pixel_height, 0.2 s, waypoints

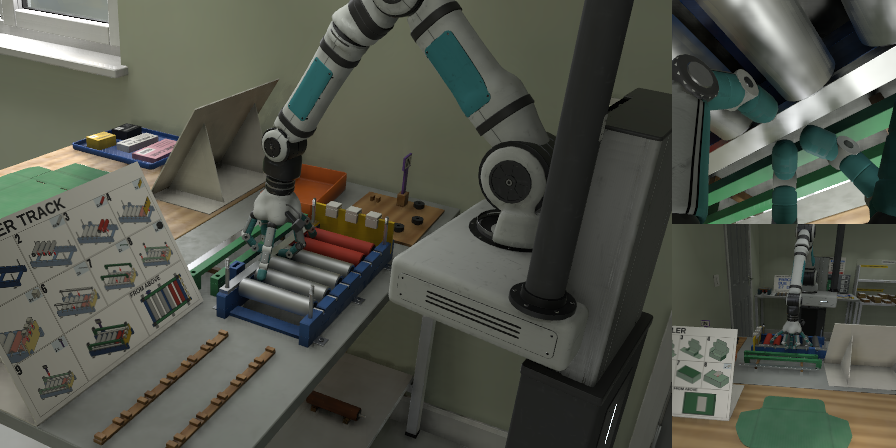R -83 703 1348, -6 100 5, -90 -7 43, 23, tips 0 -21 133, 109 -36 133, 11 16 132, -11 16 132, -110 -36 131. Base. Camera 756, 3 42 91, 100 -7 0

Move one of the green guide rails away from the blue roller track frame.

R272243072501500501508t500496499i502500498m502502500r497504500l499500499 B500500500
